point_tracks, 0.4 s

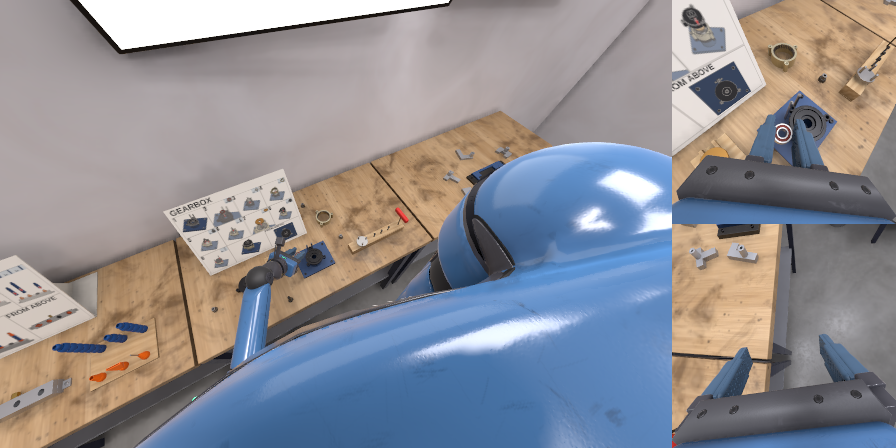R 474 42 854, 40 6 91, 64 69 -33, 94. L -144 111 843, 33 -21 92, 89 40 -23, 26. Base. Camera 881, 0 -51 -86
0: (463.2, 233.3, 0.744)
1: (447.3, 223.7, 0.873)
2: (472.1, 244.8, 0.835)
10: (278.9, 264.5, 0.732)
11: (301.9, 255.1, 0.838)
12: (291.5, 249.9, 0.848)
base: (0.000, 0.000, 0.000)

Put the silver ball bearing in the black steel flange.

10: (294.6, 261.3, 0.745)
11: (313.8, 251.8, 0.851)
12: (309.3, 249.2, 0.856)
